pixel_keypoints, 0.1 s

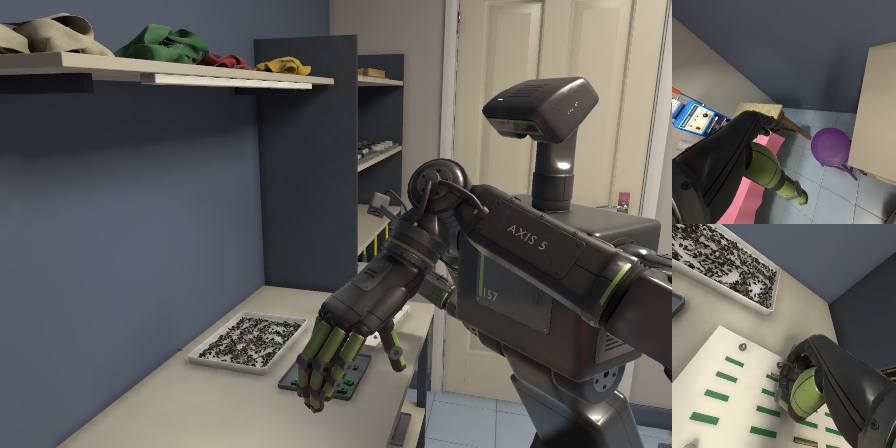R 56 280 1511, 0 97 24, -83 -13 54, 0, tips 17 36 105, 20 50 107, 7 44 66, -10 41 59, -21 40 54. L 21 168 569, 1 97 24, 88 -12 46, 96, tips 15 12 123, 21 -106 124, 4 -106 125, -13 -107 122, -28 -104 102. Base. Camera 662, -1 -97 -24

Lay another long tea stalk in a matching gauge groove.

R523578505526637505520634505t500502499i500497498m500500500r500500500l500500500 L517571500 B500500500
